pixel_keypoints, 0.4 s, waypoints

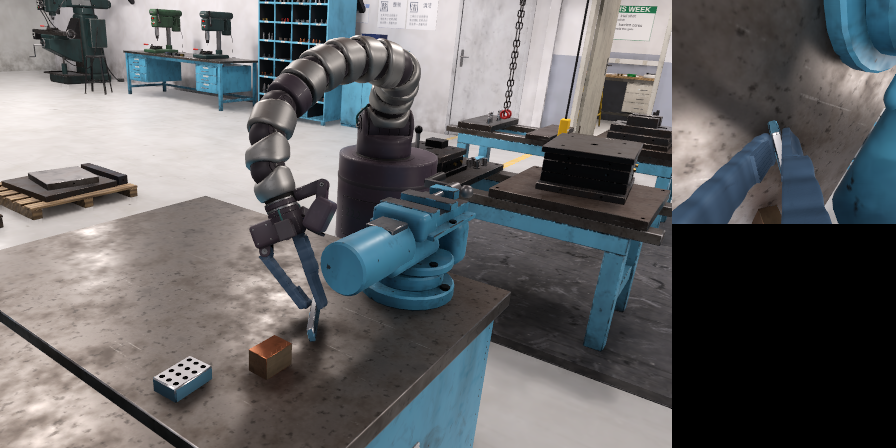R -36 152 1064, 35 94 -2, 93 -35 -16, 12. Camera 1371, 5 -94 -34

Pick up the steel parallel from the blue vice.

R451522514465611519475606523
